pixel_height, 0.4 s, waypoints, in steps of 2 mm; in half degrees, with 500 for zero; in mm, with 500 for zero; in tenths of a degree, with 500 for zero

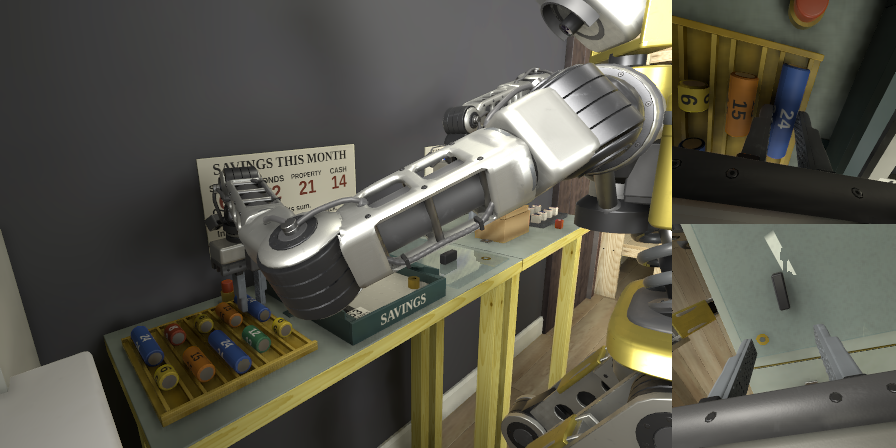R 273 211 841, 0 100 0, -65 0 76, 61. L -167 292 610, -4 100 6, 77 -1 64, 24. Base. Camera 1125, -1 25 97, 100 5 0

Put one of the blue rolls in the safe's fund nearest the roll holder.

L250280434500500500476 B500500500
